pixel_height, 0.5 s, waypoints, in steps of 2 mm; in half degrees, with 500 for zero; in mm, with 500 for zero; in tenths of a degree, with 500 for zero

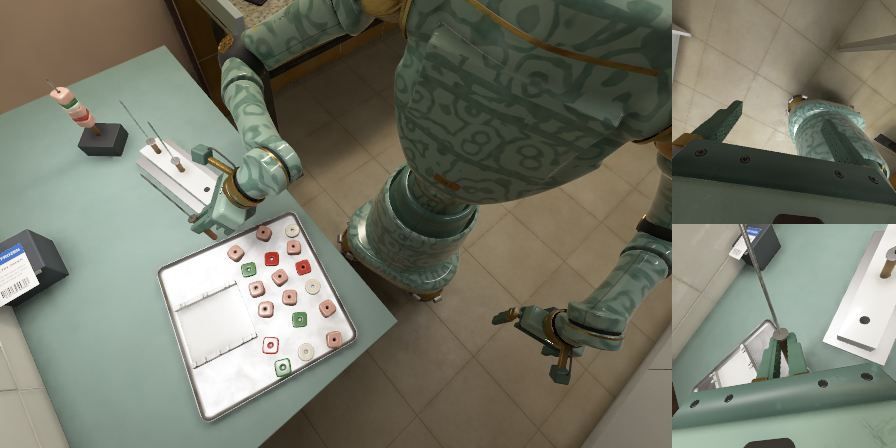R -232 558 246, -73 66 -19, -2 25 97, 11. L 458 740 62, 0 100 0, -84 0 54, 110. Base. Camera 1413, 4 91 41, 100 -5 0

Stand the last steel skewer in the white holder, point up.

R207187430519465549489 L521334337 B500500500
